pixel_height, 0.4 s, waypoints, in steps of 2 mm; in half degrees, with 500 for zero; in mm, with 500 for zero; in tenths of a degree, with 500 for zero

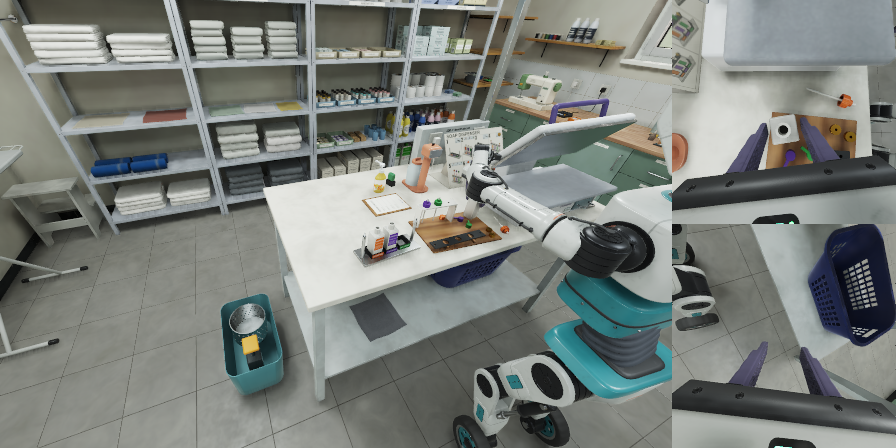R 1112 882 801, -16 93 33, 18 -30 94, 60. L 644 664 1060, 30 94 17, 51 0 -86, 60. Base. Camera 1610, 2 61 79, 100 -3 0

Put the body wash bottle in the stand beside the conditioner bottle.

L474199473500500500479 B500500500
